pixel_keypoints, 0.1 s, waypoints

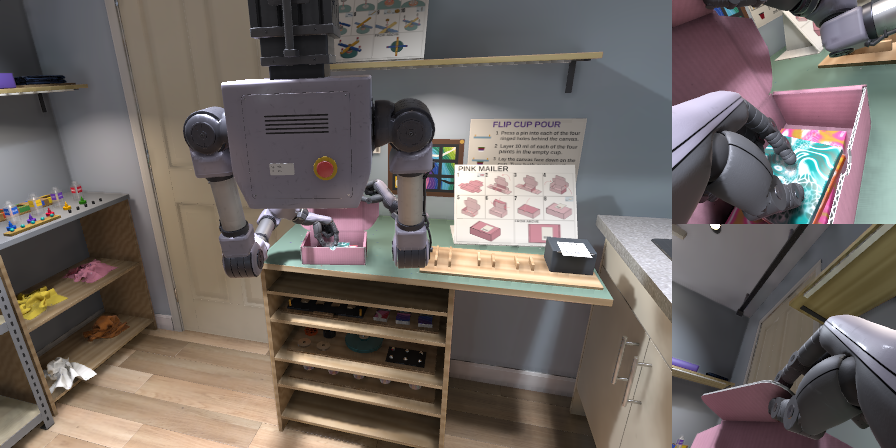R 70 -107 1435, -93 8 37, -10 -100 -2, 0, tips 15 39 123, 21 53 126, 5 44 63, -12 42 56, -28 40 51. L -20 71 1434, 33 92 23, -78 40 -47, 9, tips 15 -30 125, 22 -63 125, 5 -44 74, -11 -41 66, -27 -37 59. Base. Camera 1448, -4 -93 -36

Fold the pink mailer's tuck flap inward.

R552452497519461502519452501t502516493i498477488m500500500r500499500l500500500 L482485501488536499497528503t493512500i500500500m500499500r500500500l500500500 B500500500
